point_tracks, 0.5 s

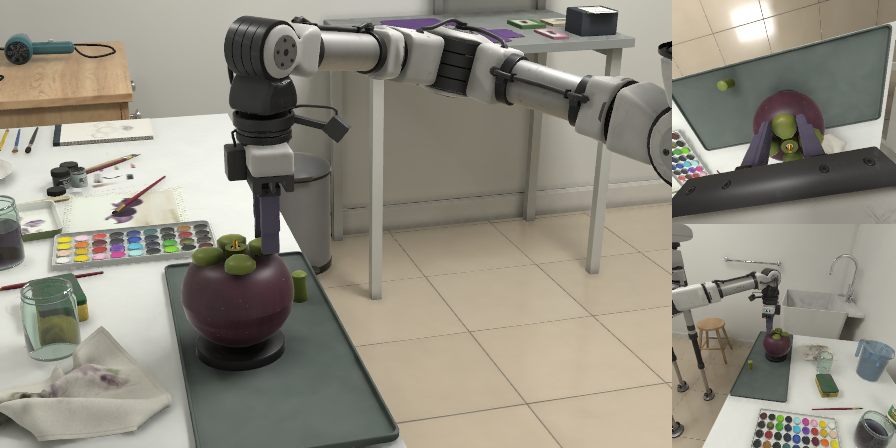R -82 14 1100, 0 93 37, 24 36 -90, 35. Camera 568, -1 -93 -37
0: (263.2, 137.9, 1.056)
1: (261.9, 226.7, 1.125)
2: (270.1, 244.0, 1.076)

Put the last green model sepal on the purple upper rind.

0: (263.2, 142.5, 1.058)
1: (262.4, 231.8, 1.124)
2: (269.6, 247.3, 1.080)
